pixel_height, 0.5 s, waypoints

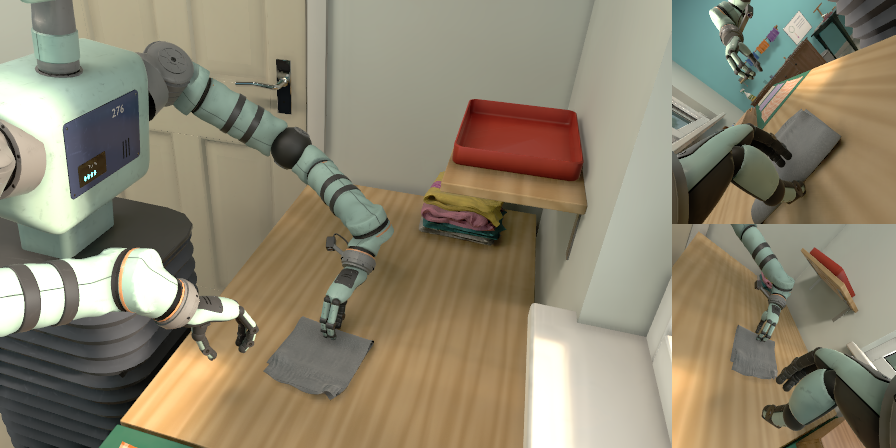R -145 581 606, 8 100 4, 88 -9 46, 30, tips 13 18 104, 18 60 105, 3 60 105. L 13 705 792, -9 97 -23, 40 25 88, 29, tips 13 -18 104, 18 -61 105, 4 -60 105. Base. Camera 723, 1 52 86, 100 -2 0

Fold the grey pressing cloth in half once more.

R225347141500500500501t500500500i500500500m500500500 L333329013516500493502t501501501i500500500m500500500 B500500500
